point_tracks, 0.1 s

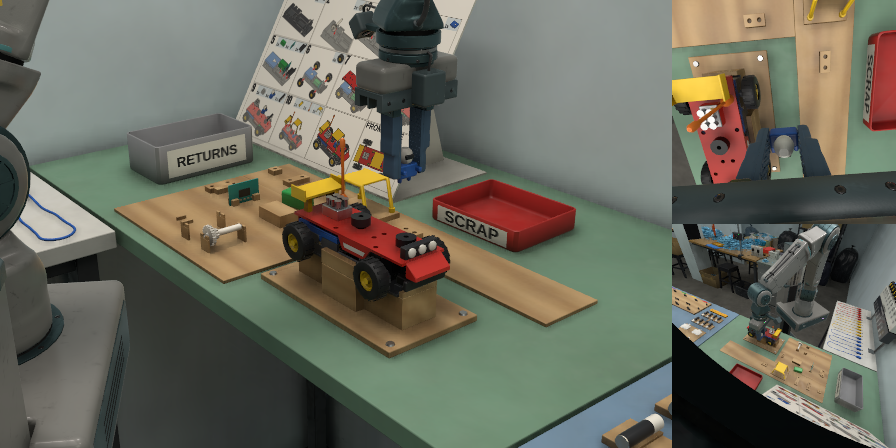R 78 -68 1053, 0 92 38, 79 -24 57, 27. Base. Camera 476, -1 -92 -39
0: (406.8, 57.9, 1.008)
1: (387.9, 167.1, 1.040)
2: (418.9, 158.9, 1.067)
base: (0.000, 0.000, 0.000)

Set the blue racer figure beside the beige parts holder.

0: (375.2, 56.3, 1.059)
1: (367.4, 158.1, 1.099)
2: (380.3, 154.7, 1.111)
